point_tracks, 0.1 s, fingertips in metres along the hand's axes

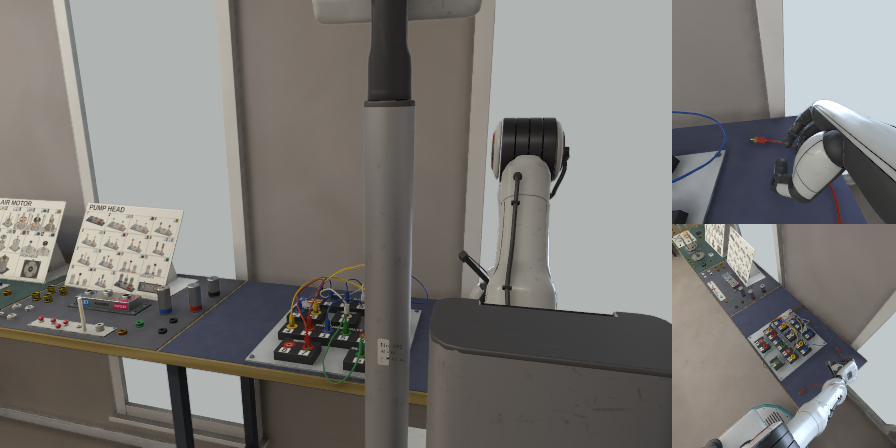R 361 251 1348, -41 69 60, 66 -24 71, 11, tips 25 43 155, 25 90 156, 9 62 105, -14 57 93, -31 56 84. Base. Camera 1477, -2 -97 -26
0: (491.4, 287.3, 1.275)
1: (462.7, 315.8, 1.337)
2: (468.0, 311.6, 1.359)
3 thumb: (0.025, 0.043, 0.155)
4 index: (0.025, 0.090, 0.156)
5 middle: (0.009, 0.062, 0.105)
6 ring: (-0.014, 0.057, 0.093)
7 little: (-0.031, 0.056, 0.084)
base: (0.000, 0.000, 0.000)

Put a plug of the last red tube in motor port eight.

0: (489.8, 281.3, 1.299)
1: (462.7, 311.8, 1.353)
2: (466.8, 307.3, 1.378)
4 index: (0.025, 0.090, 0.157)
7 little: (-0.030, 0.056, 0.084)
